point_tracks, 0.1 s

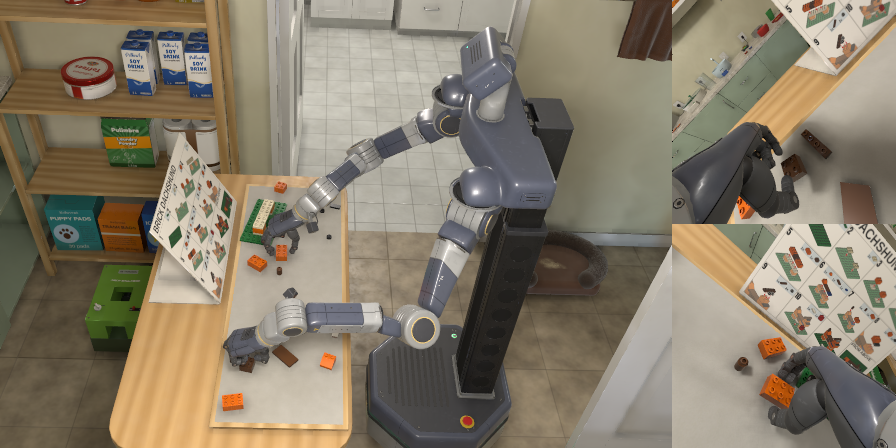R -156 75 1933, -4 74 68, -100 -1 -5, 42, tips 15 18 124, 23 76 126, 6 75 125, -10 40 66, -21 39 60. L -215 329 1631, -4 74 67, 98 17 -13, 18, tips 17 -24 106, 17 -70 108, 6 -44 74, -10 -40 66, -21 -39 59. Base. Camera 2253, 4 -74 -67
0: (280.1, 218.1, 1.852)
1: (291.6, 249.0, 1.934)
2: (269.9, 248.8, 1.931)
3: (0.015, 0.018, 0.124)
4: (0.023, 0.076, 0.126)
5: (0.006, 0.075, 0.125)
6: (-0.010, 0.040, 0.066)
7: (-0.021, 0.039, 0.060)
10: (244.3, 326.9, 1.551)
11: (254.3, 359.9, 1.629)
12: (239.1, 356.8, 1.634)
13: (0.017, -0.024, 0.106)
14: (0.017, -0.070, 0.108)
15: (0.006, -0.044, 0.074)
16: (-0.010, -0.040, 0.066)
17: (-0.021, -0.039, 0.059)
base: (0.000, 0.000, 0.000)

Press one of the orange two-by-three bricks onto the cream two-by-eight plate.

0: (280.1, 218.4, 1.853)
1: (291.6, 249.3, 1.936)
2: (269.9, 249.1, 1.933)
3: (0.015, 0.017, 0.125)
4: (0.023, 0.075, 0.126)
10: (244.3, 326.9, 1.551)
11: (254.4, 360.0, 1.629)
12: (239.1, 356.8, 1.634)
13: (0.016, -0.023, 0.106)
